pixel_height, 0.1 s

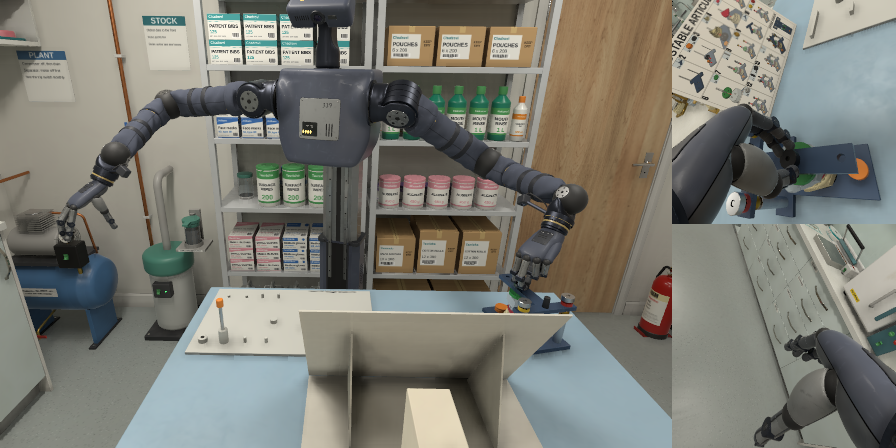R -675 429 1024, 0 100 0, -70 0 -71, 96, tips 15 -12 123, 21 106 124, 4 106 125, -13 107 122, -28 104 102. L 461 480 848, 0 100 0, 81 0 59, 17, tips 15 -31 124, 24 -63 125, 6 -63 125, -10 -43 56, -22 -41 51. Base. Camera 615, 0 37 93, 100 -1 0

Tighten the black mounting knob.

R090230185500500500500t500500500 L523280138500537500485t501482494i498511496m501507497r500501500l500500500 B500500500
